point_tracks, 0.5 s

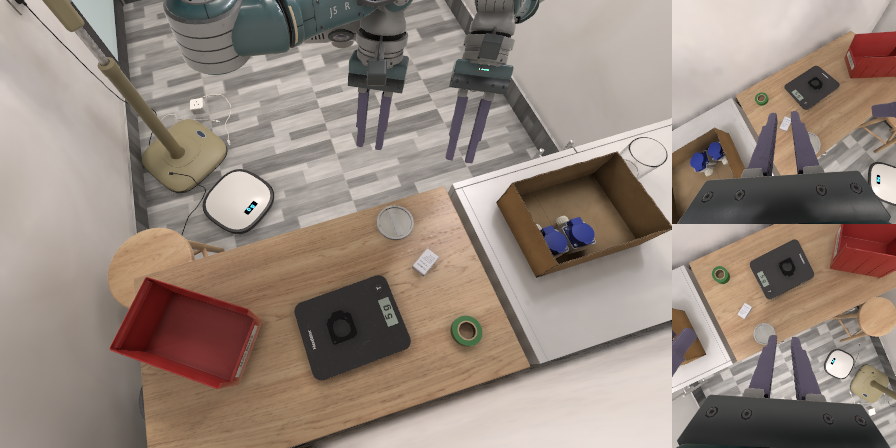R 58 -142 619, -3 68 73, -97 -19 14, 20. L 204 -115 601, -13 92 37, -97 -19 14, 20. Camera 838, -6 -38 -92
0: (377.3, 68.7, 0.532)
1: (381.1, 140.9, 0.617)
2: (357.6, 137.1, 0.622)
10: (479.4, 74.5, 0.556)
11: (447.2, 150.9, 0.603)
12: (471.8, 154.8, 0.598)

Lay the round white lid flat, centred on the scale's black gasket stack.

0: (375.7, 92.2, 0.576)
1: (379.5, 156.6, 0.660)
2: (357.5, 152.9, 0.666)
10: (470.5, 96.2, 0.599)
11: (441.1, 166.0, 0.647)
12: (464.0, 169.8, 0.641)
